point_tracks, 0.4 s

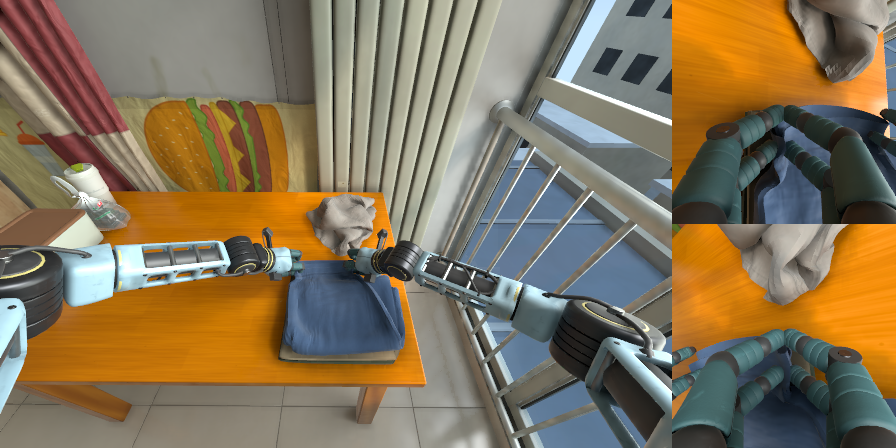R 50 115 738, -44 16 88, 85 40 35, 0, tips 19 -6 131, 19 6 132, -19 10 130, -19 -7 129. L -116 119 733, 41 23 88, 88 -34 -32, 0, tips 19 6 131, 19 -6 132, -19 -12 131, -19 6 130. Base. Head 0 42. Camera 645, 0 -74 -67
0: (375.9, 261.0, 0.632)
1: (349.2, 261.0, 0.735)
2: (354.7, 263.3, 0.742)
3: (0.019, -0.006, 0.131)
4: (0.019, 0.006, 0.132)
5: (-0.019, 0.010, 0.130)
6: (-0.019, -0.007, 0.129)
10: (269.1, 259.8, 0.627)
11: (298.2, 262.8, 0.730)
12: (292.5, 264.8, 0.736)
13: (0.019, 0.006, 0.131)
14: (0.019, -0.006, 0.132)
15: (-0.019, -0.012, 0.131)
16: (-0.019, 0.006, 0.130)
base: (0.000, 0.000, 0.000)
head: (0.001, 0.732)

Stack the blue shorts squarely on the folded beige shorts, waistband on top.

0: (376.0, 261.3, 0.632)
1: (347.9, 260.5, 0.733)
2: (356.1, 264.0, 0.743)
3: (0.019, -0.013, 0.131)
4: (0.019, 0.013, 0.131)
5: (-0.019, 0.013, 0.132)
6: (-0.019, -0.014, 0.131)
10: (268.9, 260.1, 0.626)
11: (299.3, 262.5, 0.728)
12: (290.9, 265.5, 0.737)
13: (0.019, 0.013, 0.131)
14: (0.019, -0.013, 0.131)
15: (-0.019, -0.013, 0.131)
16: (-0.019, 0.015, 0.132)
